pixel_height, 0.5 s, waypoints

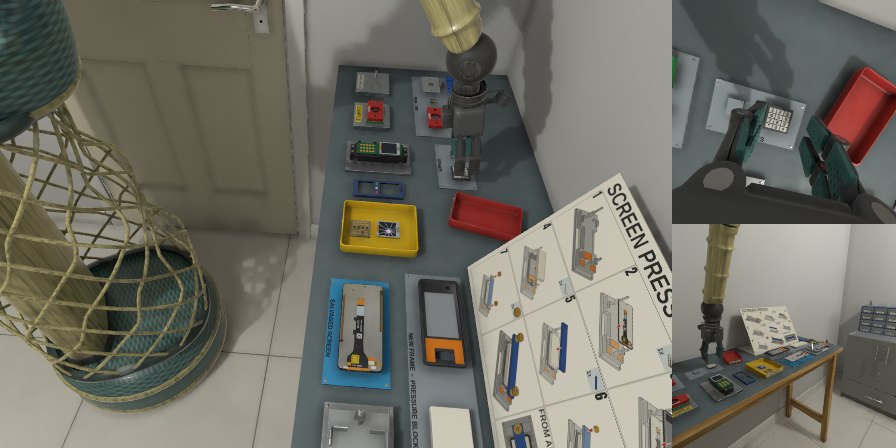R 295 613 705, 20 98 -2, -8 0 -100, 54. Base. Camera 680, 2 77 64, 100 -3 0

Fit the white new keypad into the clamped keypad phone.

R468160049501499499500 B501500500
